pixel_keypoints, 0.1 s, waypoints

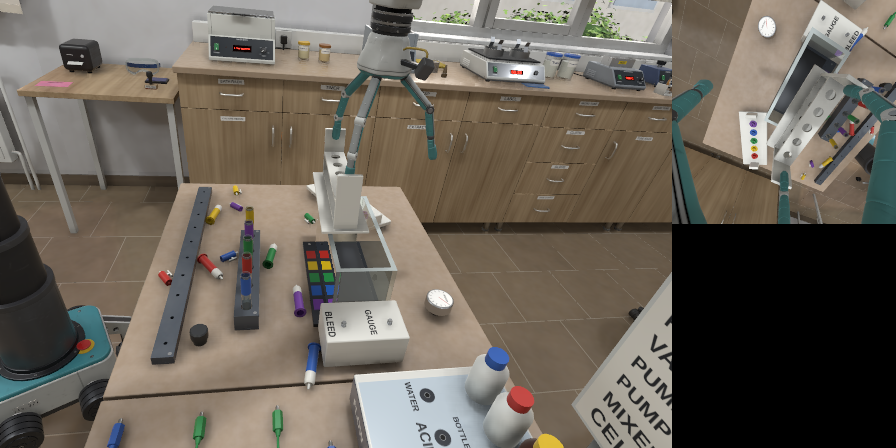R 60 -119 698, -10 83 55, -99 -2 -15, 175, tips 0 -114 188, 87 51 193, -87 51 193. Base. Camera 526, 10 -83 -55

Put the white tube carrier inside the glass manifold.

R567318454606425458497418458t500500500i553510467m446509467 B500500500
